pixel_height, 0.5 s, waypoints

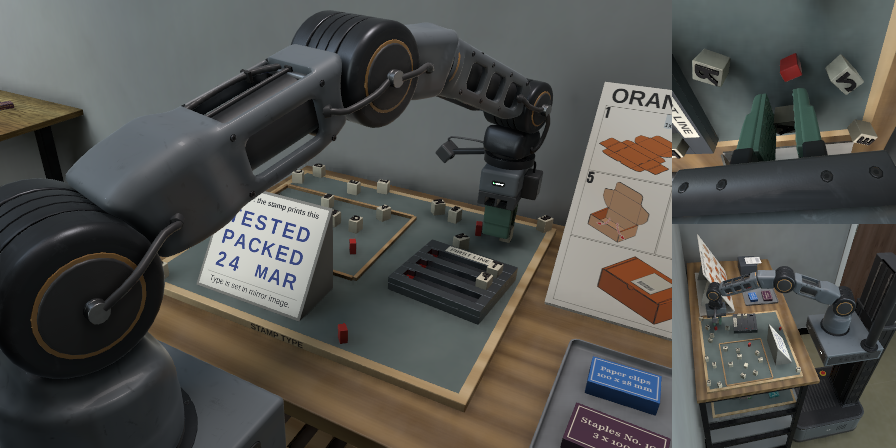R 247 426 789, 0 100 0, 48 0 88, 19. Base. Camera 469, 0 47 88, 100 0 0

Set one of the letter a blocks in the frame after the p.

R482224080500508500494 B500500500
